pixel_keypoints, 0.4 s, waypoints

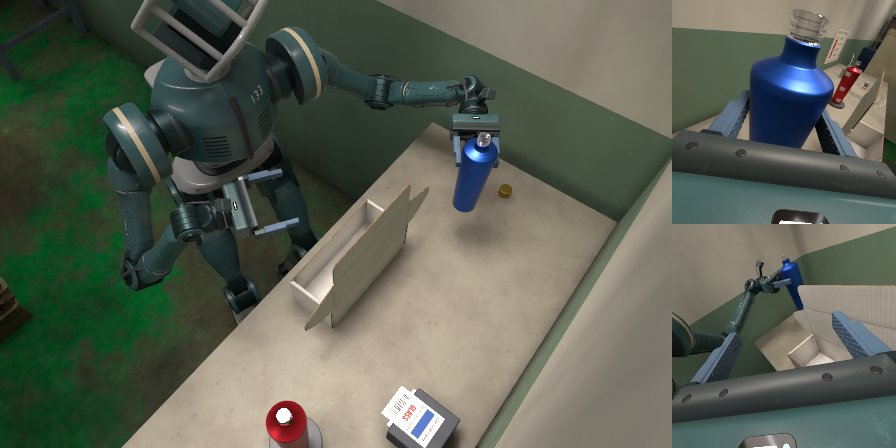R -109 -56 1139, 94 -26 23, 33 88 -34, 110. L 328 -146 1242, -5 90 -44, -100 -3 5, 75. Base. Camera 2077, -2 -54 -84

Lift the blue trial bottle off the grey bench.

R393481500 L605285504581339508613347503 B500500500
